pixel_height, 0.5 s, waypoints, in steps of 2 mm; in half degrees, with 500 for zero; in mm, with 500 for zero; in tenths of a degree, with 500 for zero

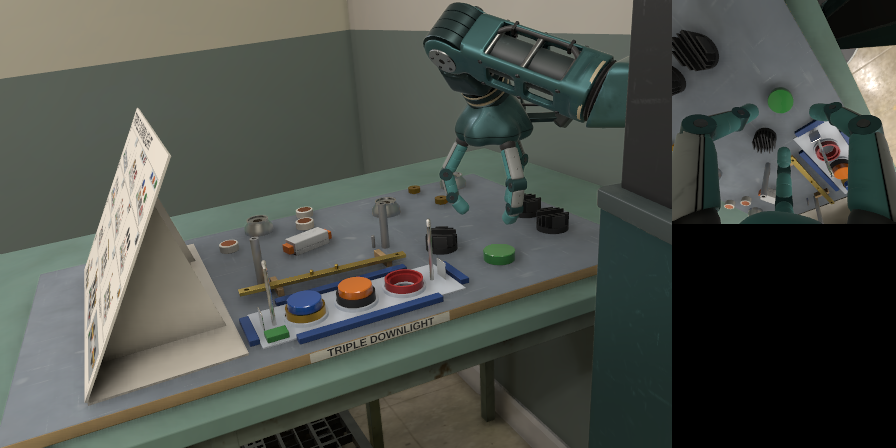R 190 294 778, -1 100 0, -73 -1 -68, 68, tips 0 -43 152, 37 21 152, -37 21 152. Base. Camera 1219, -4 36 93, 99 11 0

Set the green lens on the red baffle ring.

R498217450500523500499t500500500i500500500m500500500 B500500500
